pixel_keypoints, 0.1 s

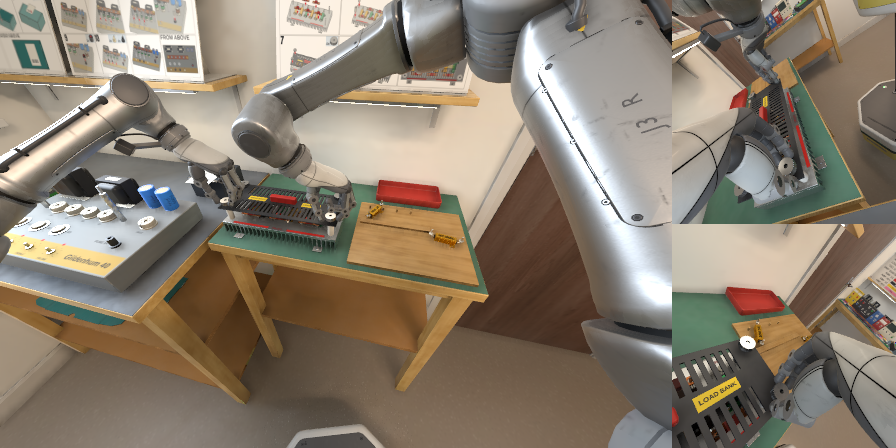R -14 -22 521, 0 75 66, 97 -15 18, 22, tips 15 32 135, 25 70 136, 7 71 135, -11 44 71. L -285 -63 568, 0 75 66, -100 -3 3, 23, tips 15 -32 135, 26 -71 136, 6 -71 136, -11 -44 71. Base. Head -5 41. Camera 421, 0 -76 -65

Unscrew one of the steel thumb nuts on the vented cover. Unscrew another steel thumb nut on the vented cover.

R492415504488485510499485497t500500500i500496500m500495500r500500501 L370394504382460506395464497t501495500i500501500m501499500r500500501 B500500500
